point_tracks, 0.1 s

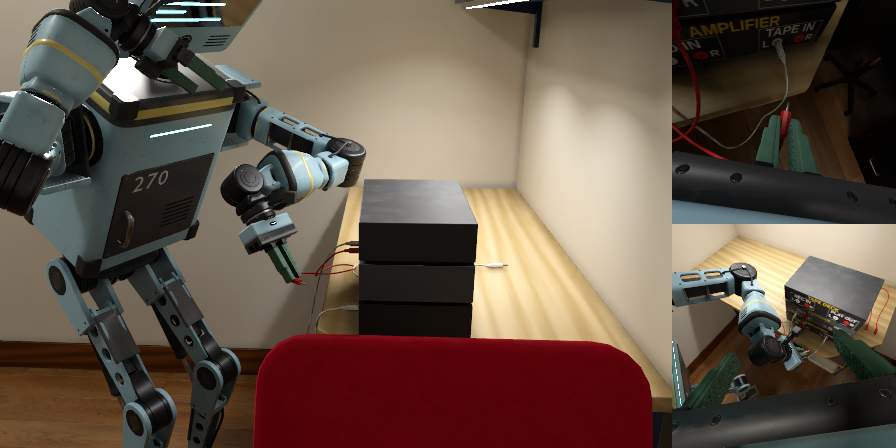R -235 -247 1078, 67 47 58, 59 13 -79, 110. L -89 102 1213, 49 86 -11, -57 22 -79, 11. Base. Camera 551, -1 -95 -32
0: (145.3, 40.4, 1.008)
1: (187.9, 85.5, 1.129)
2: (218.9, 81.9, 1.026)
10: (261.8, 222.1, 1.226)
11: (285.8, 276.1, 1.201)
12: (295.5, 271.7, 1.225)
base: (0.000, 0.000, 0.000)

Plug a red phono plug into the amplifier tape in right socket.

0: (145.1, 40.6, 1.008)
1: (187.8, 85.6, 1.129)
2: (218.7, 82.0, 1.026)
10: (257.2, 227.8, 1.198)
11: (287.8, 280.5, 1.183)
12: (293.0, 277.2, 1.201)
